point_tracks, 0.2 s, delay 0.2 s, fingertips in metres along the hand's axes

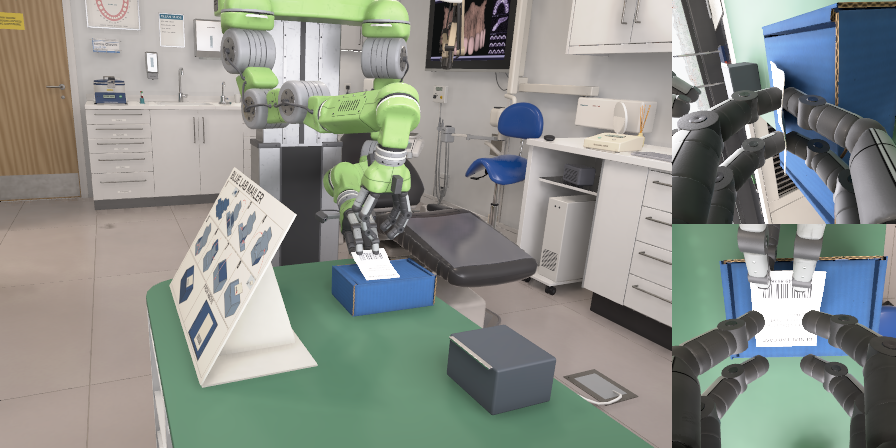R 88 11 1104, -10 89 45, 93 -7 35, 25, tips 19 -21 147, 18 21 147, -18 20 147, -18 -20 147. L 67 61 1169, 21 68 -71, -7 73 68, 0, tips 18 4 146, 18 -7 146, -18 -4 146, -18 7 146. Base. Camera 1216, 3 -96 -27
0: (386.4, 174.1, 1.050)
1: (367.8, 229.1, 1.096)
2: (387.7, 227.6, 1.112)
3 thumb: (0.019, -0.021, 0.147)
4 index: (0.018, 0.021, 0.147)
5 middle: (-0.018, 0.020, 0.147)
6 ring: (-0.018, -0.020, 0.147)
10: (353.1, 214.2, 1.254)
11: (365.2, 254.0, 1.176)
12: (366.2, 247.6, 1.163)
13 thumb: (0.018, 0.004, 0.146)
14 index: (0.018, -0.007, 0.146)
15 middle: (-0.018, -0.004, 0.146)
16 ring: (-0.018, 0.007, 0.146)
base: (0.000, 0.000, 0.000)

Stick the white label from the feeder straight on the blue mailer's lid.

0: (384.7, 203.0, 1.065)
1: (366.6, 256.1, 1.111)
2: (386.2, 254.1, 1.127)
6 ring: (-0.018, -0.021, 0.147)
10: (353.1, 214.4, 1.254)
11: (365.3, 254.1, 1.176)
12: (366.3, 247.7, 1.162)
13 thumb: (0.018, -0.005, 0.141)
14 index: (0.018, 0.008, 0.138)
15 middle: (-0.018, 0.010, 0.139)
16 ring: (-0.018, -0.010, 0.137)
